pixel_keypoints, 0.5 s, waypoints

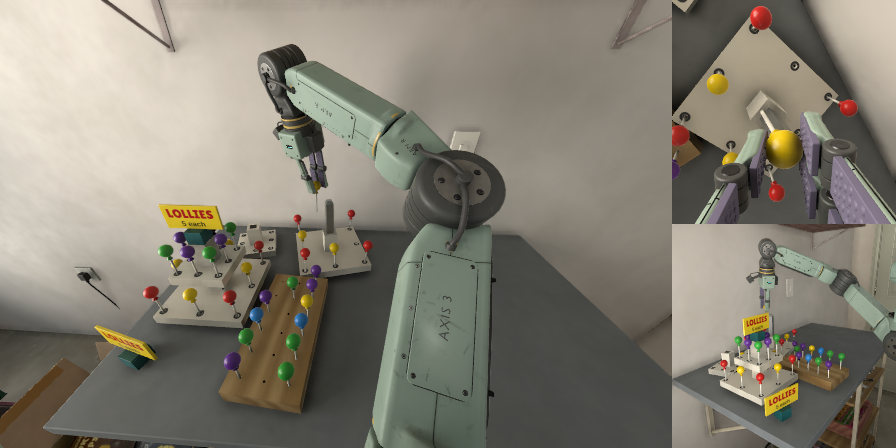R -54 -105 576, 17 70 70, 58 -64 50, 22. Base. Camera 471, 0 -84 -54

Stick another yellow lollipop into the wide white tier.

R475409697482465677490455660 B499500500
